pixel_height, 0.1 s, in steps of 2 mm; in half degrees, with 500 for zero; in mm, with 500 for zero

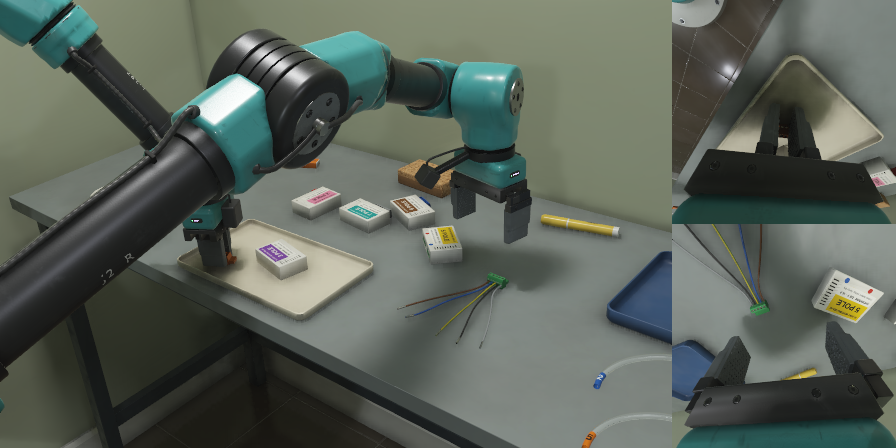R 180 538 1004, 1 100 -1, -57 1 82, 94. L -237 603 1071, 1 100 0, 22 0 98, 15. Camera 1405, -4 46 88, 100 8 0

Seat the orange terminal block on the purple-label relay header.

L215244410500501500486
